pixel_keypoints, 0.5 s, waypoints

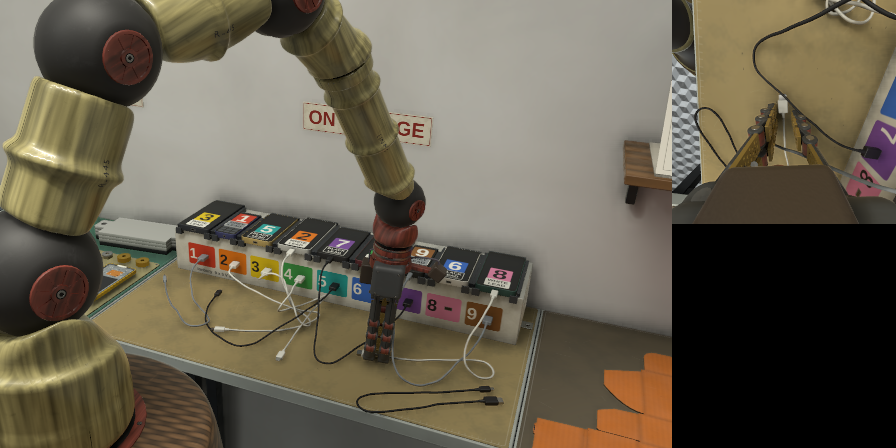R 75 216 1154, -10 91 41, 16 -39 91, 23. Base. Camera 682, 3 -92 -40

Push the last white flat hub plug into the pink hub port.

R551594500540686510541677492 B500500500
